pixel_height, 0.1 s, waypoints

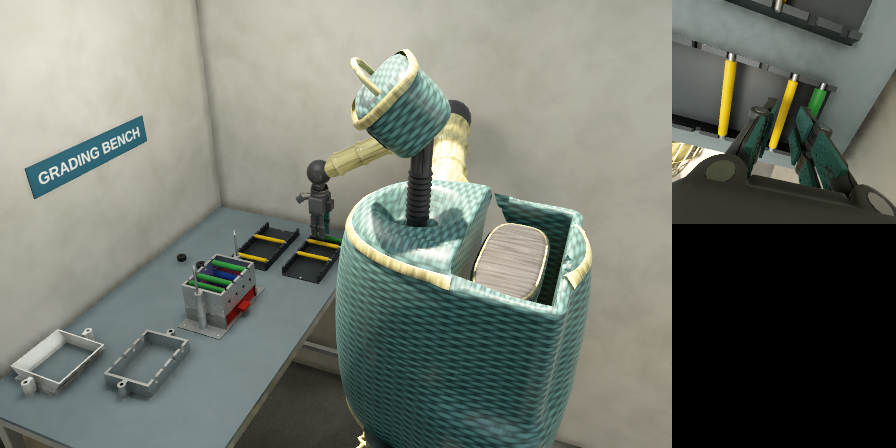R -66 1008 1712, -1 100 -1, 38 1 92, 27. Base. Camera 1084, 0 50 87, 100 1 0

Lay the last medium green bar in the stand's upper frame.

R325228066501500500500 B500500500
